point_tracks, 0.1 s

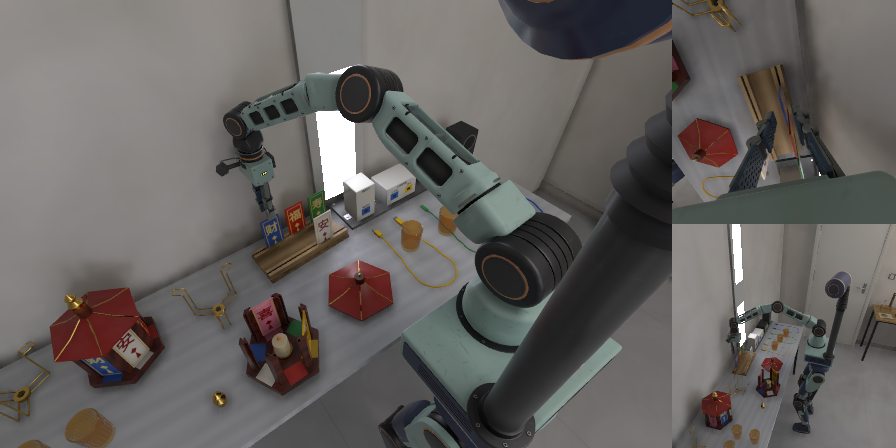R -200 -45 1042, 6 70 71, -61 -54 58, 30. Base. Camera 873, -7 -70 -71
0: (256.5, 174.0, 0.956)
1: (269.8, 211.9, 1.027)
2: (261.2, 202.9, 1.056)
base: (0.000, 0.000, 0.000)

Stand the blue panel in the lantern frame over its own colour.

0: (257.3, 179.6, 0.967)
1: (270.7, 216.5, 1.038)
2: (262.3, 207.5, 1.068)
